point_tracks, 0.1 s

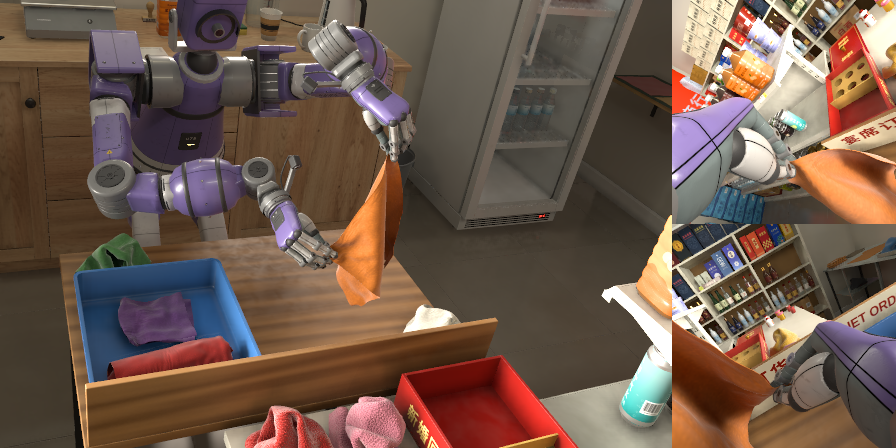R -12 59 1340, 79 60 12, -18 42 -89, 0, tips 14 43 124, 23 50 126, 4 48 126, -13 47 122. L 105 -133 1289, 24 78 59, -71 -27 65, 0, tips 15 -43 125, 21 -54 126, 4 -46 125, -12 -47 121. Base. Camera 927, 16 -84 -52
0: (278.9, 216.4, 1.326)
1: (329.6, 251.3, 1.349)
2: (327.6, 256.1, 1.332)
3: (0.014, 0.043, 0.124)
4: (0.023, 0.050, 0.126)
5: (0.004, 0.048, 0.126)
6: (-0.013, 0.047, 0.122)
10: (378.7, 94.2, 1.218)
11: (387.4, 150.2, 1.295)
12: (395.7, 152.4, 1.282)
13: (0.015, -0.043, 0.125)
14: (0.021, -0.054, 0.126)
15: (0.004, -0.046, 0.125)
16: (-0.012, -0.047, 0.121)
base: (0.000, 0.000, 0.000)

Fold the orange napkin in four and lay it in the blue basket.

0: (273.8, 208.6, 1.319)
1: (322.6, 244.4, 1.354)
2: (321.5, 249.1, 1.336)
3: (0.017, 0.061, 0.117)
4: (0.020, 0.039, 0.121)
5: (0.005, 0.042, 0.122)
10: (379.8, 91.4, 1.236)
11: (387.2, 148.1, 1.310)
12: (394.8, 150.6, 1.296)
13: (0.017, -0.062, 0.117)
14: (0.020, -0.040, 0.121)
15: (0.004, -0.042, 0.123)
